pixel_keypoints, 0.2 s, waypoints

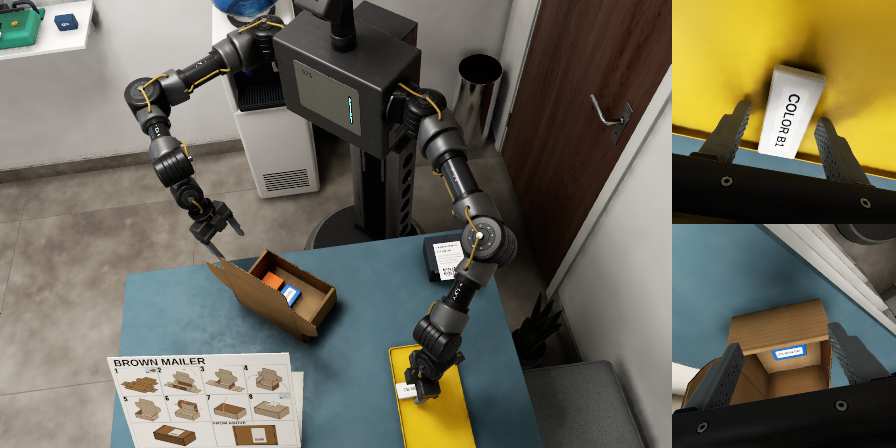R -297 56 1594, 42 66 62, 54 -73 42, 80. L 205 417 1461, -10 55 83, 15 83 -53, 62. Base. Camera 1489, -7 -53 -84

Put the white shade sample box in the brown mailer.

R370485500 L589717500580753507577729493 B500500500
